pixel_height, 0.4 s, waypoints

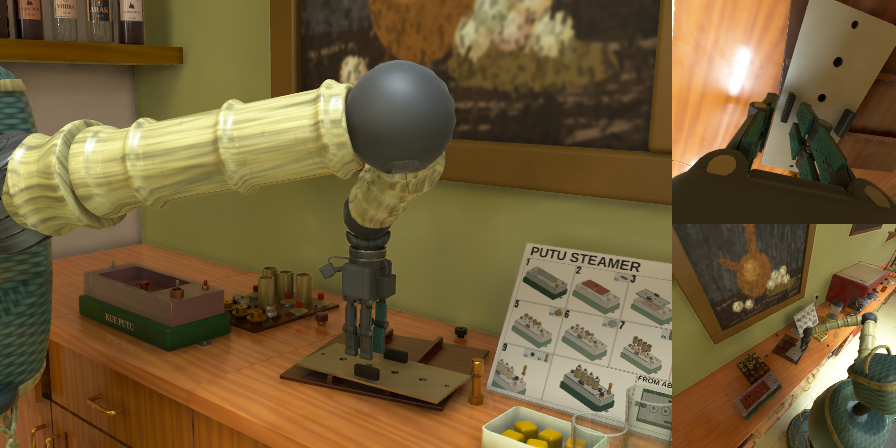R 54 444 1224, -1 100 0, 57 1 82, 28. Base. Camera 536, 0 19 98, 100 -1 0

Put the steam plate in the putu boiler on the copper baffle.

R365366047500500500500 B500500500
